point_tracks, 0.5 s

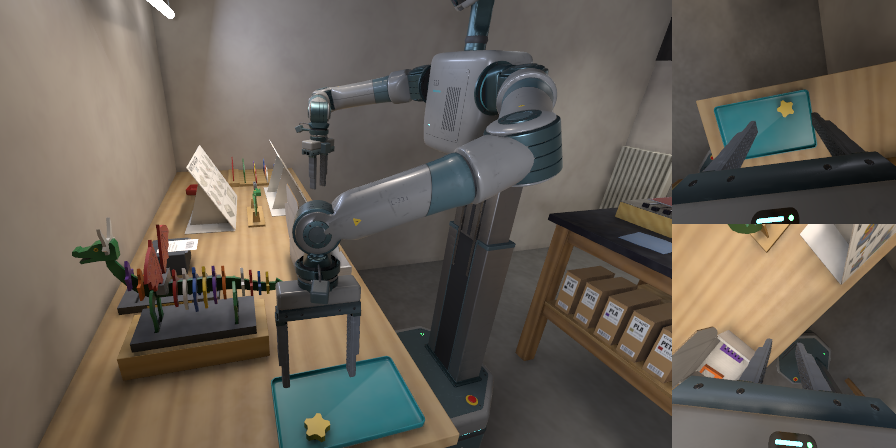R -68 -150 1290, -4 92 40, 62 -29 73, 44. L -29 252 584, 0 96 28, -97 6 -22, 101. Base. Camera 1478, 4 -91 -40
0: (317.5, 151.4, 1.242)
1: (311.3, 185.0, 1.267)
2: (322.4, 181.5, 1.313)
10: (317.3, 308.3, 0.551)
11: (282.3, 376.7, 0.571)
12: (352.2, 365.4, 0.598)
base: (0.000, 0.000, 0.000)

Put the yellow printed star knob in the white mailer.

0: (317.3, 151.5, 1.242)
1: (311.1, 185.1, 1.267)
2: (322.3, 181.5, 1.313)
10: (317.8, 355.7, 0.574)
11: (293.1, 418.1, 0.597)
12: (343.2, 408.6, 0.617)
